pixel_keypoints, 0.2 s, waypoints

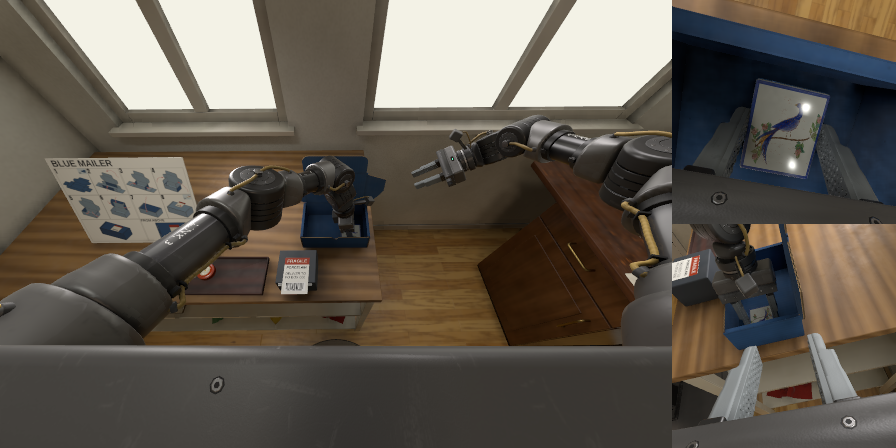R 255 -140 701, -82 31 48, 1 -83 56, 41. L 55 24 830, 21 55 81, 0 83 -56, 58. Base. Head 0 56. Camera 1521, 0 -56 -83

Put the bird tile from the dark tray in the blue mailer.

R621407500 L508480502514525498513494506 B500500500
